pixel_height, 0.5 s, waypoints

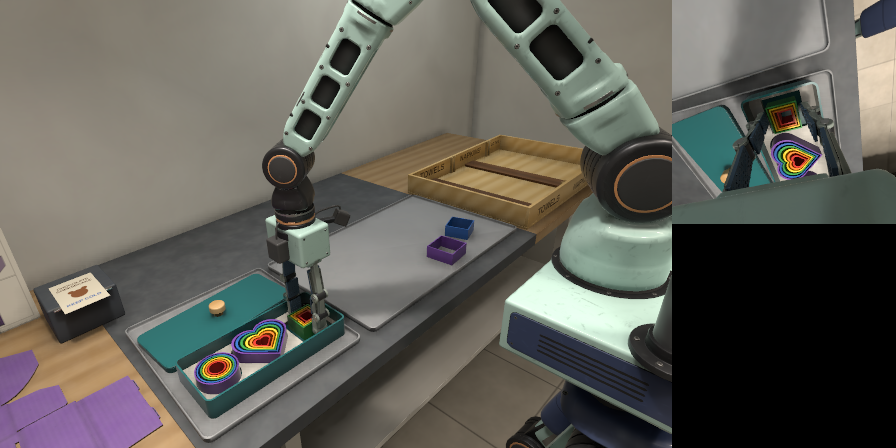R -81 492 645, 1 100 0, 66 0 -75, 59. Base. Camera 535, -2 44 90, 100 6 0

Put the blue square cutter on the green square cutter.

R308291081
